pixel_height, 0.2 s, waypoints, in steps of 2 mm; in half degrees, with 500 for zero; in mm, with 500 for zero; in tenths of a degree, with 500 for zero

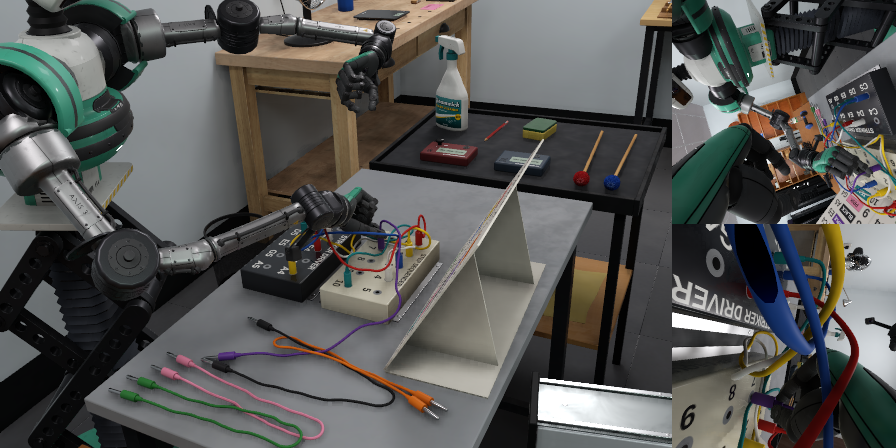R 42 665 1240, 78 60 18, -22 -1 98, 0, tips 16 39 123, 16 54 125, 7 45 63, -10 43 56, -22 42 51. L 26 476 1451, 24 43 -87, 96 1 27, 8, tips 15 -30 124, 15 -63 125, 6 -43 74, -10 -40 66, -22 -39 59. Base. Camera 1550, -3 46 89, 100 7 0

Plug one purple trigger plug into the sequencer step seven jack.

R379231442499500500507t499491501i498510501m500499511r500497509l501497508 L362106537499499500501t500500500i500500501m500500500r500499498l501499499 B500501500
